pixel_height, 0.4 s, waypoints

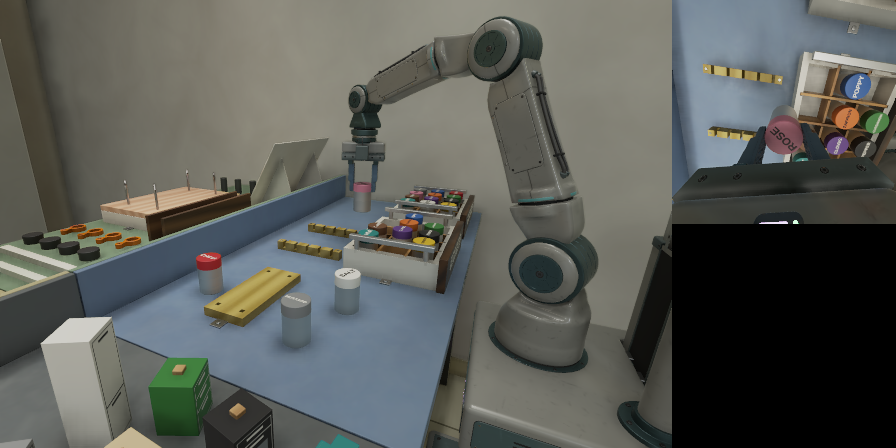R 75 188 940, 1 100 0, 98 0 -20, 47. Base. Camera 363, 0 30 95, 100 -2 0

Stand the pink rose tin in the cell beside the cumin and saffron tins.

R372185181500550500490 B500500500
